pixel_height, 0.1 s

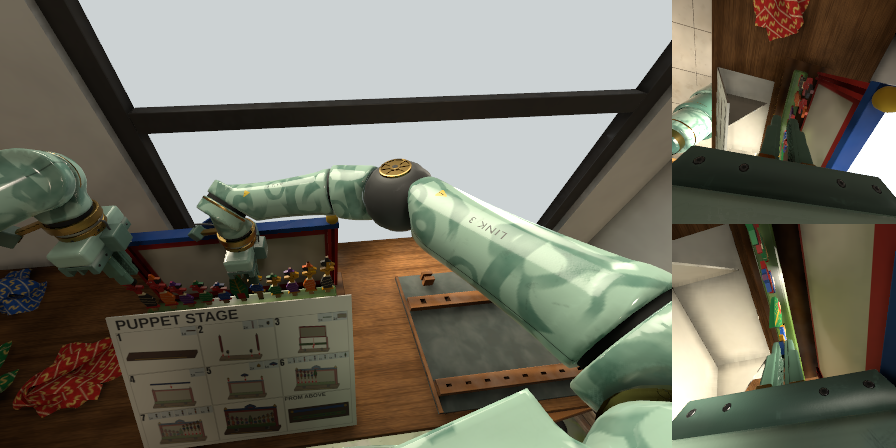R -186 494 343, 0 100 0, -12 0 99, 4. L -390 402 285, -1 100 0, -13 0 99, 11. Base. Camera 684, 0 69 72, 100 0 0

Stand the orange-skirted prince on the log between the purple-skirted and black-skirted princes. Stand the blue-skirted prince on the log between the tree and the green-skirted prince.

R253277185500500500496 L126273282 B500500500
